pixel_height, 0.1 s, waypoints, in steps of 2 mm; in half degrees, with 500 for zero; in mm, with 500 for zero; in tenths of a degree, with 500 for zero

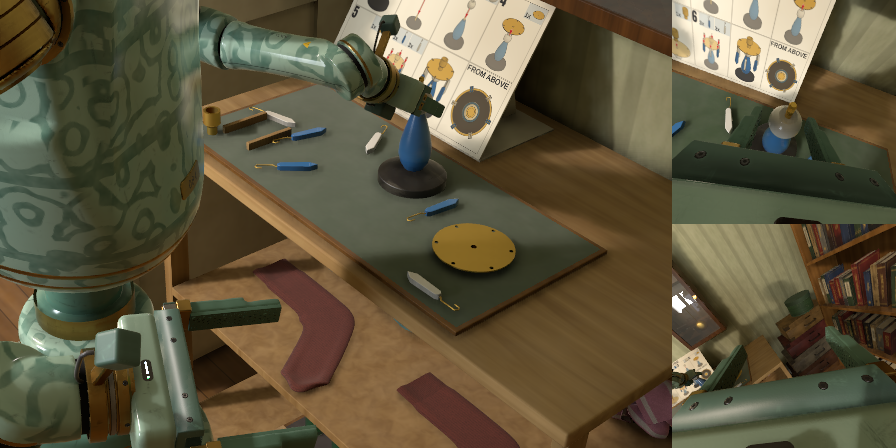R -18 572 635, 95 7 29, 27 25 -93, 110. L 161 776 1491, 54 56 62, 76 -1 -65, 60. Base. Camera 1656, 2 56 83, 100 -4 0

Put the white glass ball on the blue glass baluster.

R281370543 L418101440500500501504 B500500500
